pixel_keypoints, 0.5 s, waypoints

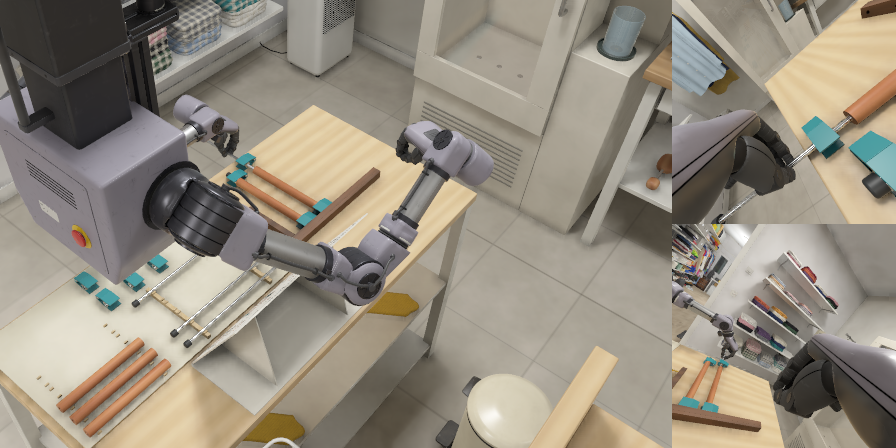R 150 -156 1656, -31 27 91, -42 -90 12, 0, tips 15 41 123, 21 51 125, 5 49 125, -12 41 60, -27 39 55. L -312 -207 2117, -8 67 74, -65 52 -55, 2, tips 15 -38 124, 21 -55 125, 5 -55 126, -12 -43 56, -28 -40 50. Base. Camera 2231, 5 -68 -73

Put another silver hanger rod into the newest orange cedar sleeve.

R588364500569403500563387501t501503499i500498500m500499500r500499499l500500499 L405355489404405490408402488t502480493i499511495m500510495r500500500l500501500 B500499500
